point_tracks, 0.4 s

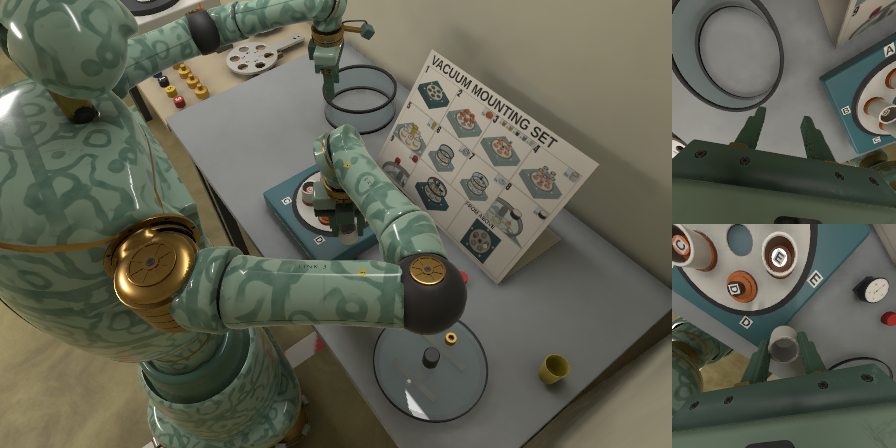R 23 10 882, 7 59 81, 100 -3 -7, 38. L -8 -328 1072, 6 58 81, -17 81 -56, 50. Base. Camera 842, -6 -58 -81
0: (343.4, 188.6, 0.786)
1: (332.2, 228.7, 0.884)
2: (361.6, 227.9, 0.881)
10: (327.6, 38.9, 0.974)
11: (328.9, 94.3, 1.052)
12: (334.2, 75.6, 1.091)
base: (0.000, 0.000, 0.000)

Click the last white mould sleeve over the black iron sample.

0: (320.2, 148.6, 0.809)
1: (314.2, 191.2, 0.909)
2: (337.6, 191.7, 0.904)
10: (327.5, 38.8, 0.974)
11: (328.8, 94.3, 1.052)
12: (334.1, 75.6, 1.091)
base: (0.000, 0.000, -0.001)
